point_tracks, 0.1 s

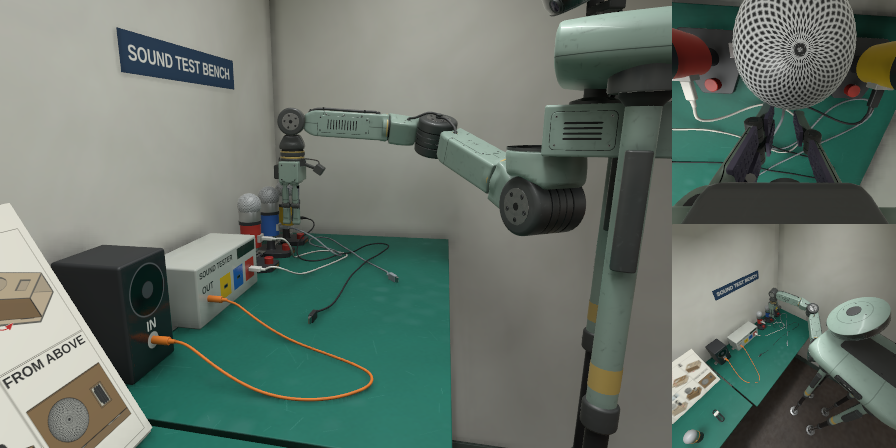R -113 -22 1195, 0 97 24, 19 -23 95, 25. Base. Camera 1145, -1 -98 -22
0: (291.9, 169.9, 1.167)
1: (290.3, 216.7, 1.174)
2: (295.0, 213.1, 1.217)
base: (0.000, 0.000, 0.000)

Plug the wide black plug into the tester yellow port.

0: (302.4, 163.3, 1.139)
1: (301.1, 211.3, 1.148)
2: (302.8, 207.4, 1.191)
